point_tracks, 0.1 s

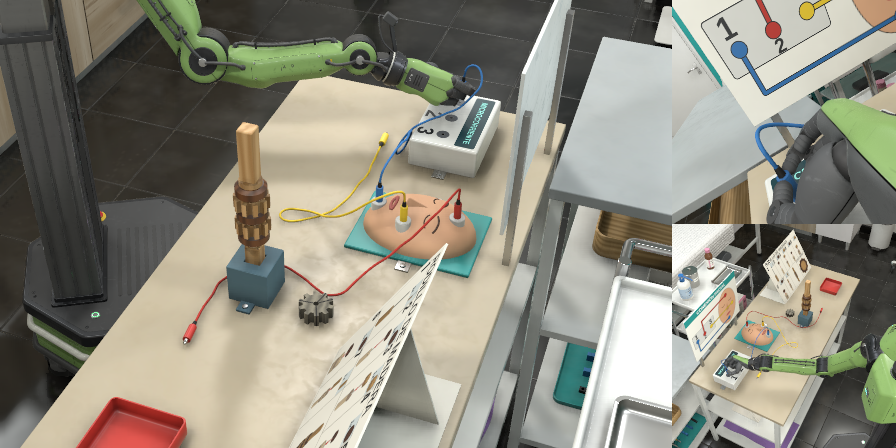R 249 -265 1977, 72 5 69, 58 50 -64, 2, tips 18 35 106, 19 58 108, 7 45 63, -10 43 56. Base. Camera 1155, 0 -77 -64
0: (423.4, 75.5, 1.894)
1: (461.0, 82.7, 1.984)
2: (468.5, 87.4, 1.970)
3: (0.018, 0.035, 0.106)
4: (0.019, 0.058, 0.108)
5: (0.007, 0.045, 0.063)
6: (-0.010, 0.043, 0.056)
base: (0.000, 0.000, 0.000)

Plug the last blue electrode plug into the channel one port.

0: (424.5, 73.5, 1.895)
1: (461.2, 83.0, 1.986)
2: (468.2, 87.1, 1.973)
3: (0.018, 0.039, 0.104)
4: (0.019, 0.053, 0.106)
